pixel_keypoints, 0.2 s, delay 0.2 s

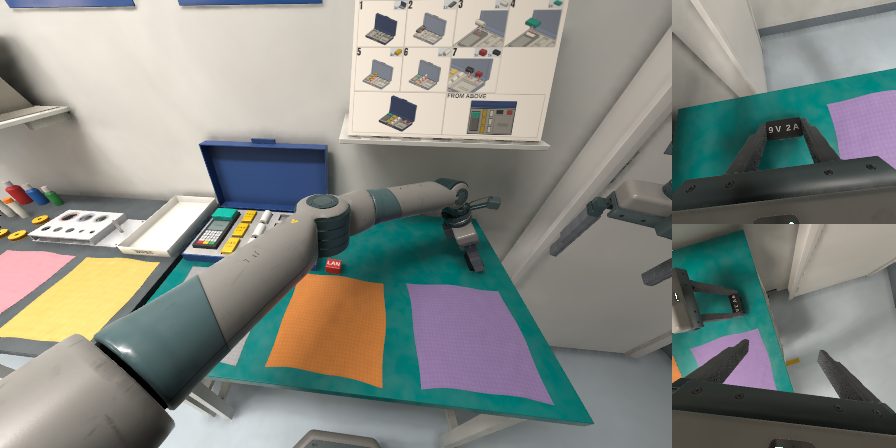R 511 73 438, 9 66 75, 86 33 -40, 128. L 418 103 685, 54 69 48, -15 64 -76, 61. Base. Head 6 40. Camera 550, 0 -76 -65

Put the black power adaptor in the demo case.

R823493500715534500816579500 L622496464637553471629526463 B500500500 E500499
